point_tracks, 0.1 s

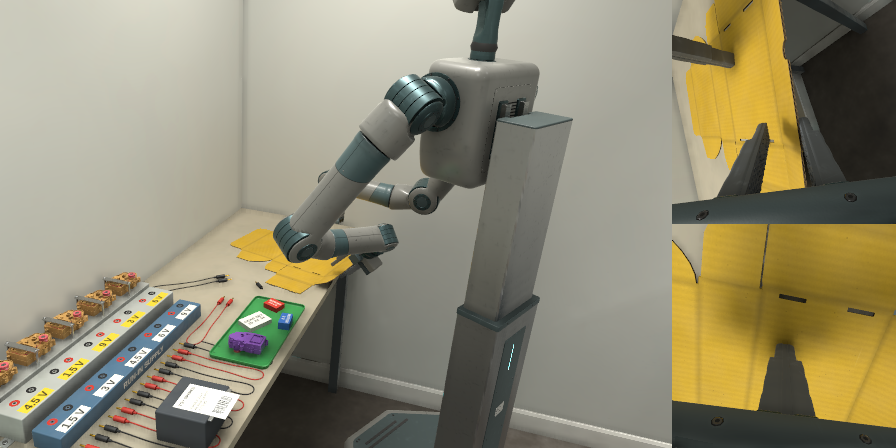R -56 91 2009, -14 94 30, 89 25 -37, 0. L 12 147 1827, -51 41 76, 58 81 -5, 37. Base. Camera 860, 7 -92 -38
0: (323.9, 216.8, 1.973)
1: (317.0, 247.4, 2.013)
2: (321.9, 248.9, 2.005)
10: (358.1, 254.2, 1.736)
11: (343.6, 274.5, 1.825)
12: (333.5, 260.5, 1.828)
base: (0.000, 0.000, 0.000)

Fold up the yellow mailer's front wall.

0: (325.9, 219.2, 1.984)
1: (318.7, 250.4, 2.016)
2: (323.5, 251.7, 2.008)
10: (350.2, 243.6, 1.745)
11: (340.8, 269.3, 1.826)
12: (328.9, 257.3, 1.835)
base: (0.000, 0.000, 0.001)
